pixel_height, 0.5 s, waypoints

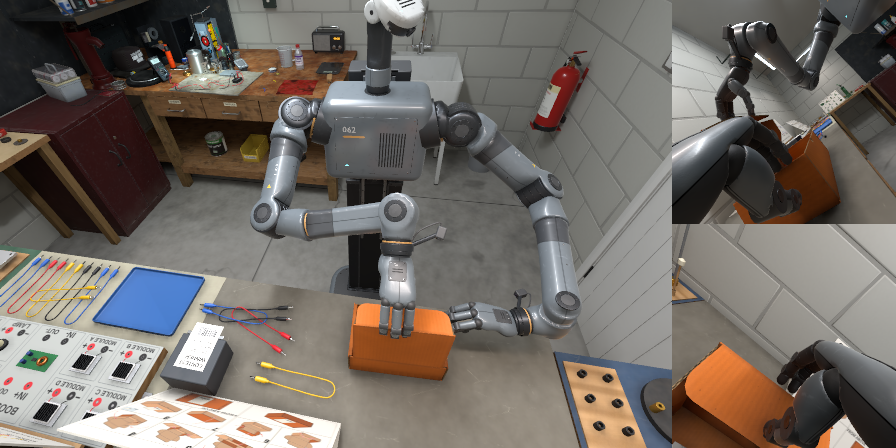R 105 610 336, -2 99 -17, -13 -17 -98, 45, tips 17 15 124, 26 77 125, 6 77 125, -15 77 121. L 260 760 397, -71 71 3, 71 71 -3, 32, tips 17 -22 123, 26 -71 125, 6 -72 125, -15 -71 121. Base. Camera 831, -3 70 71, 100 4 0

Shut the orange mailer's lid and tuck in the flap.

R399321213519500498480t501513498i500492499m500496499r501493500 L451325066501500498485t500500500i500500500m500510497r500500500 B500500500
